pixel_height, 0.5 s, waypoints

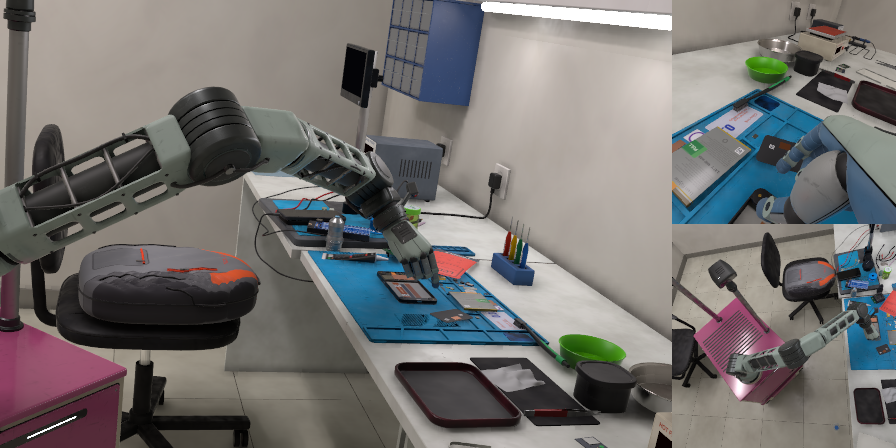R 231 467 1497, 43 87 22, 43 1 -90, 16, tips 13 20 105, 13 61 107, 6 36 62, -8 34 55, -18 33 50. Camera 521, 3 25 97, 99 -13 0

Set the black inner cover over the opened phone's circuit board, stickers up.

R443289057500488499506t500495500i500503498m500500500r500500500l501500500
